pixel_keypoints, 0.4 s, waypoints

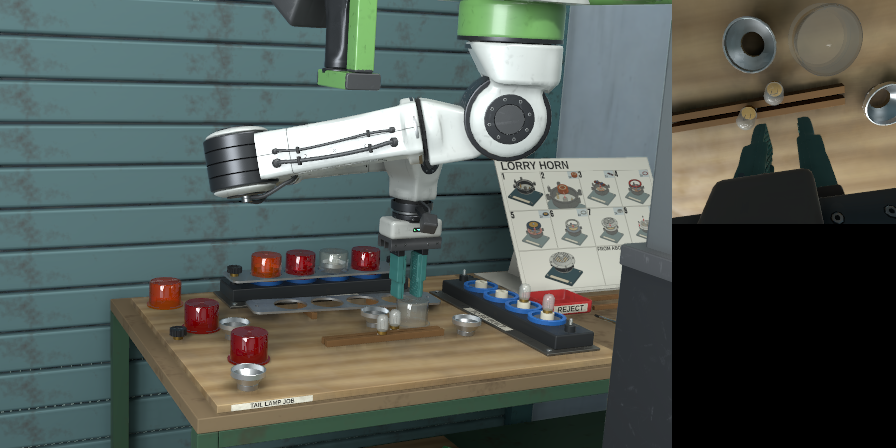R 119 110 1584, -4 98 20, 91 -4 41, 25. Base. Camera 511, 5 -98 -20

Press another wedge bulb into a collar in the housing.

R551508491534614491559611491 B500500500
